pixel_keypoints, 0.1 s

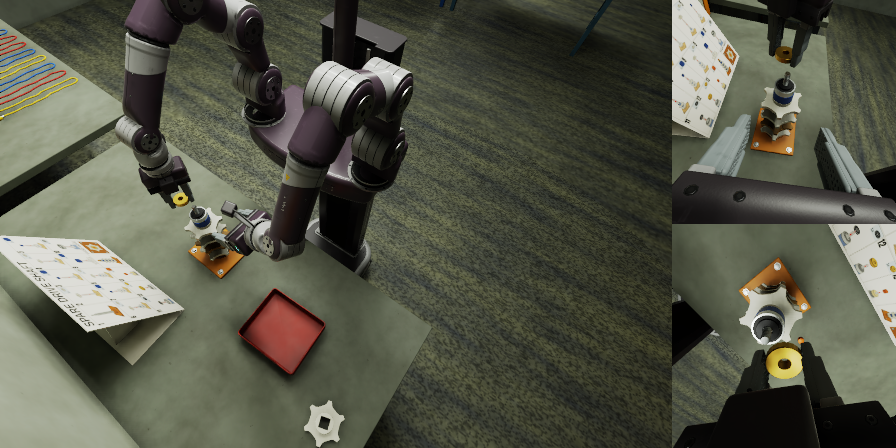R -410 -66 841, -4 52 85, -88 38 -27, 38. L -251 6 764, -68 -13 72, 59 -67 45, 71. Base. Camera 1001, 4 -52 -85

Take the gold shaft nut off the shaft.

R307415512333457505325461517 L420513500
